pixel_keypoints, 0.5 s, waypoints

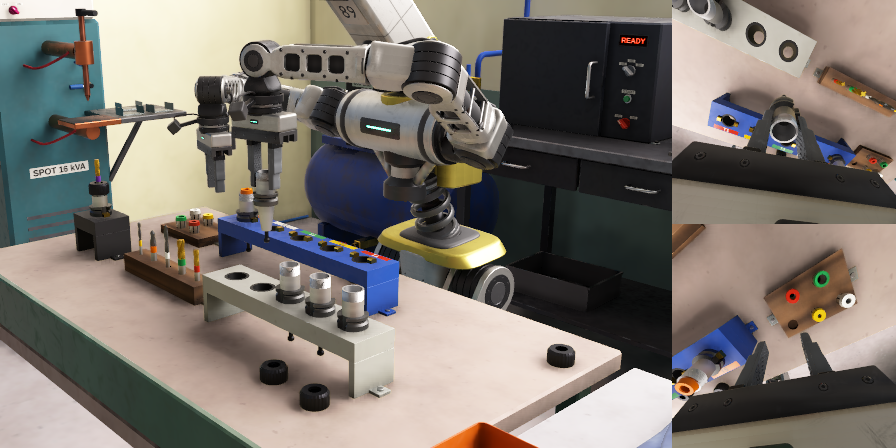R -267 -88 1837, 1 96 28, -43 -25 87, 46. L -123 -75 1435, 0 96 27, -80 -16 58, 31. Base. Camera 561, 0 -96 -28

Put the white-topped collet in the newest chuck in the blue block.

R360385551364465550362455550 L429320550429417544434419554
